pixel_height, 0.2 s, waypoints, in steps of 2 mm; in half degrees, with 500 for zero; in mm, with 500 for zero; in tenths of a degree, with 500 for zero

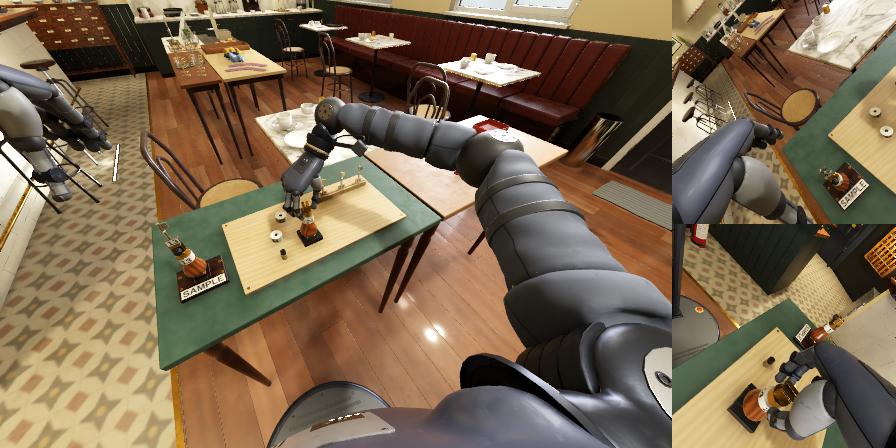R -75 395 408, 0 100 0, -72 0 -70, 30, tips 15 24 124, 24 69 125, 6 69 125, -10 40 66, -22 40 59. L -332 163 255, 0 100 0, 30 0 -95, 96, tips 15 12 123, 21 -106 124, 4 -106 125, -13 -107 122, -28 -104 102. Base. Camera 1337, 0 74 67, 100 0 0

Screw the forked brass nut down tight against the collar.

R305209471501446500498t500502500i500499500m500498500r500500500l501499501 L080163587500500500500 B500500500
